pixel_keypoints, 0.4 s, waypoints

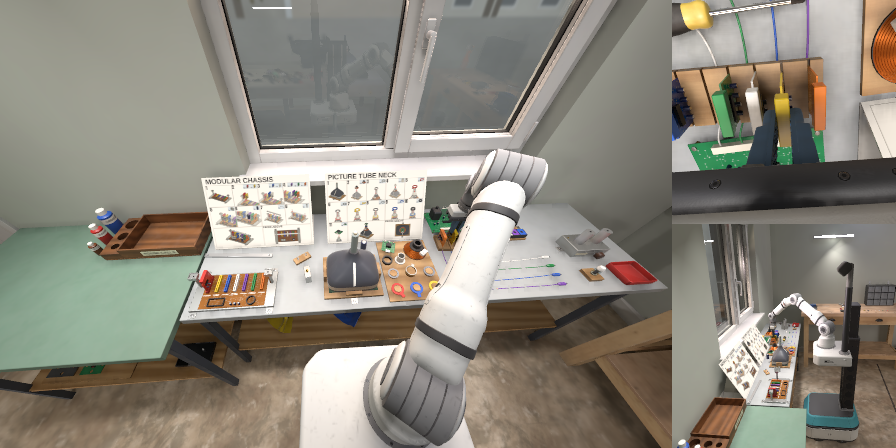R 485 23 916, 0 69 72, -100 0 0, 11. Base. Camera 771, 0 -69 -72

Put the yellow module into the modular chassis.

R633450410622486425617486425
